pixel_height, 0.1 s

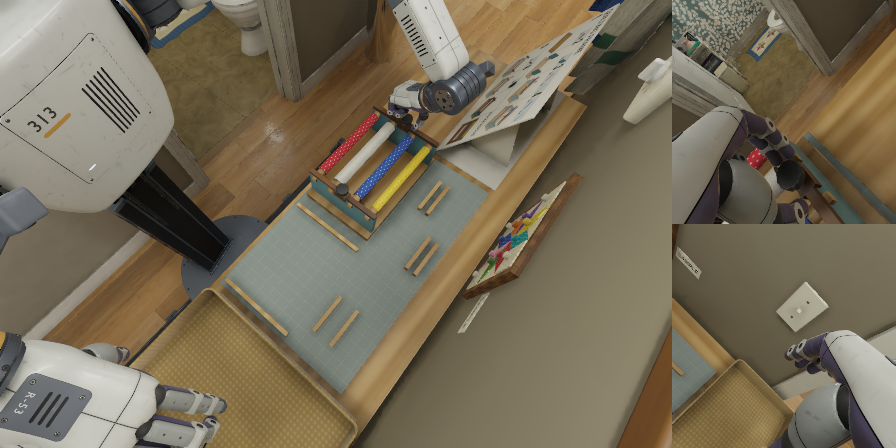R -178 366 -27, 0 100 0, 90 0 -44, 96, tips 15 -12 123, 21 106 124, 4 106 125, -13 107 122, -28 104 102. L 164 660 536, 0 100 0, 56 0 -83, 40, tips 15 -19 124, 23 -74 125, 6 -75 125, -10 -40 66, -21 -39 60. Base. Camera 802, -2 93 37, 100 2 0

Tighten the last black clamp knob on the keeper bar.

Rt500500500 L406117141500500500491t500496500i500505500m500504500r500500501l500500499 B500500500
